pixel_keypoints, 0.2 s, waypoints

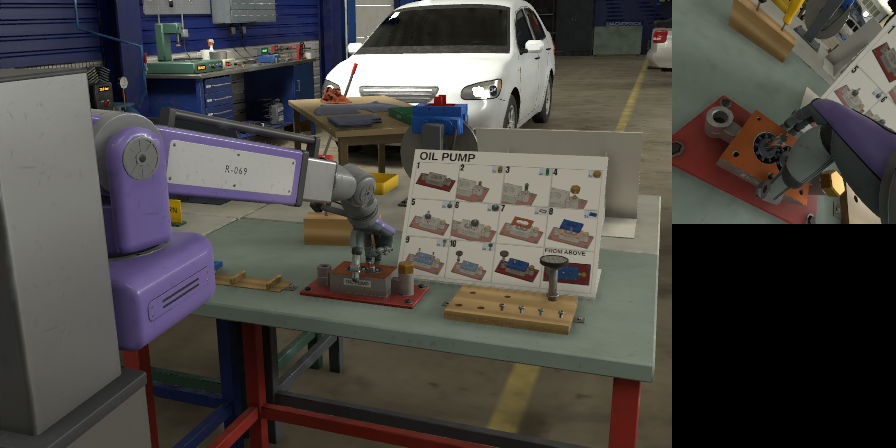R 64 92 1582, -1 97 26, 41 -23 88, 77, tips 15 -10 122, 23 82 123, 4 83 123, -9 31 78, -19 32 71. Base. Camera 563, -3 -96 -27

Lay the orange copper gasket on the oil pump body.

R530480498519573497538553500t500499500i500503500m500503500r500500499l500500500 B499500500
